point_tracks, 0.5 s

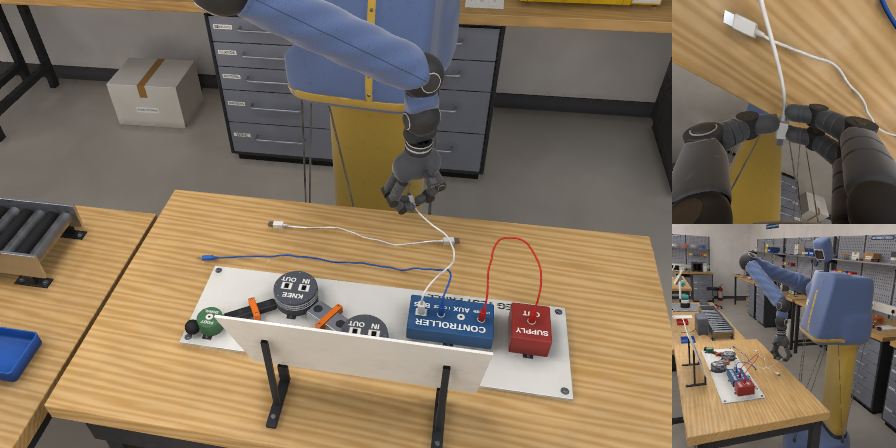R 184 -46 1466, 2 67 74, -95 24 -19, 5, tips 0 -17 158, 15 10 159, -15 13 160. Base. Camera 1028, -5 -73 -68
0: (415.2, 167.2, 1.377)
1: (416.1, 202.7, 1.469)
2: (406.4, 205.1, 1.464)
3: (0.000, -0.017, 0.158)
4: (0.015, 0.010, 0.159)
5: (-0.015, 0.013, 0.160)
base: (0.000, 0.000, 0.000)

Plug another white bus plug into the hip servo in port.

0: (376.2, 154.7, 1.313)
1: (391.7, 198.9, 1.379)
2: (383.8, 202.4, 1.375)
3: (0.000, 0.000, 0.147)
4: (0.015, -0.002, 0.152)
5: (-0.015, -0.002, 0.151)
